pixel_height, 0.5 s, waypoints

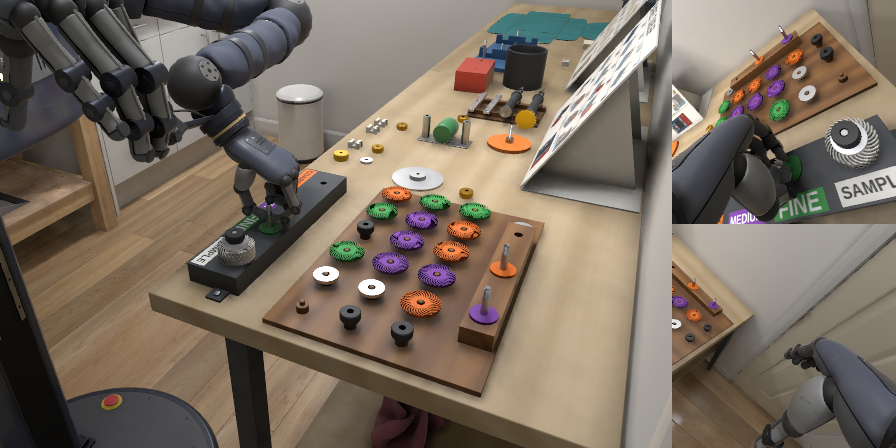R -170 140 369, 0 100 0, 96 0 -27, 96, tips 15 -12 123, 21 106 124, 4 106 125, -13 107 122, -28 104 102. L -96 431 725, 0 100 0, -96 0 27, 0, tips 17 -35 106, 19 -55 108, 6 -45 64, -10 -42 57, -22 -41 53. Base. Camera 472, 0 51 86, 100 1 0

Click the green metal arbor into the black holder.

R085122331 L272238013500500500499t501496498i501505498m500501500r500500500l501500500 B500500500
